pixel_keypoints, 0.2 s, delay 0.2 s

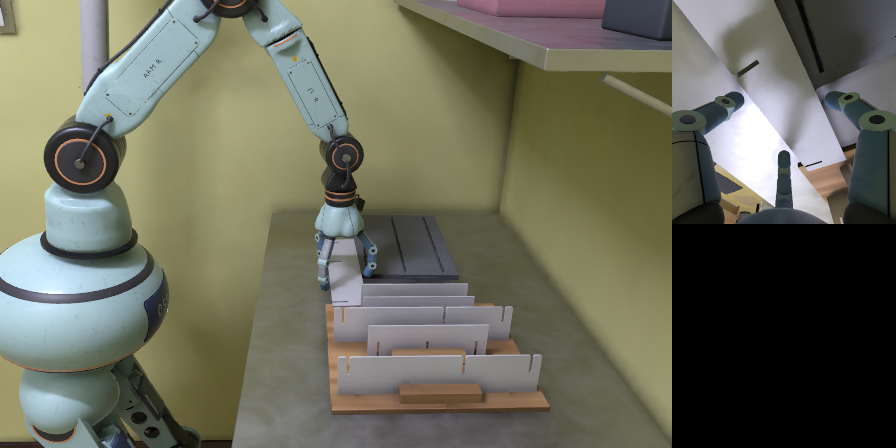R 5 95 1242, -2 92 39, 55 33 -77, 101, tips 0 -58 147, 51 29 146, -51 30 147. Base. Camera 596, 2 -92 -39

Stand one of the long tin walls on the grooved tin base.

R497495503482561498512591508t500503500i494497500m506496500 B500500500
